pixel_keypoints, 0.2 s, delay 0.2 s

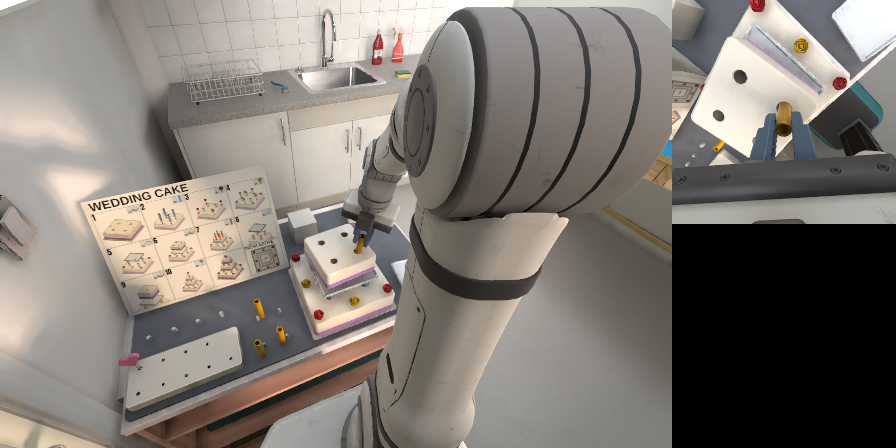R 61 36 685, -13 67 73, 92 36 -17, 15. Base. Camera 744, 0 -72 -69

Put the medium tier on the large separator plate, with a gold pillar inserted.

R535470503519520503530526505
